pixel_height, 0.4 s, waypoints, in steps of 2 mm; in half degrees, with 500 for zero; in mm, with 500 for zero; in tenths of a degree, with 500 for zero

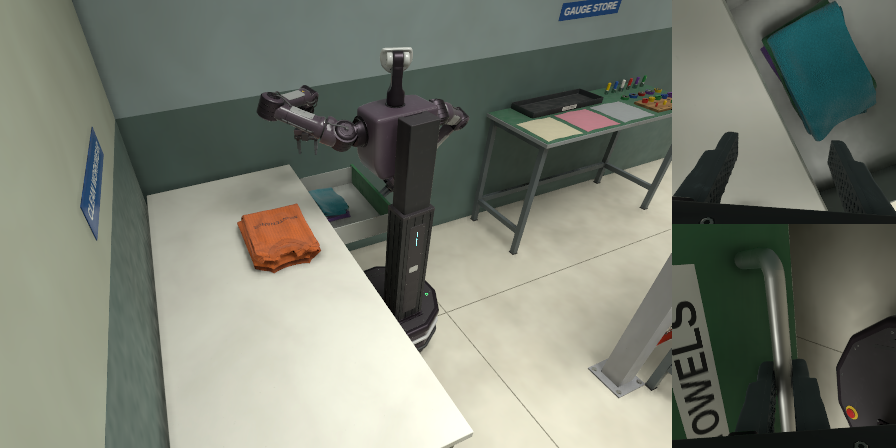R 198 1234 1886, -76 57 -32, 53 82 22, 12. L -162 920 1821, 0 100 0, 99 0 -12, 67. Base. Camera 1921, -2 60 80, 100 3 0

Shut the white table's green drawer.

R350203343500500500495 L307151501500500500500 B500500500
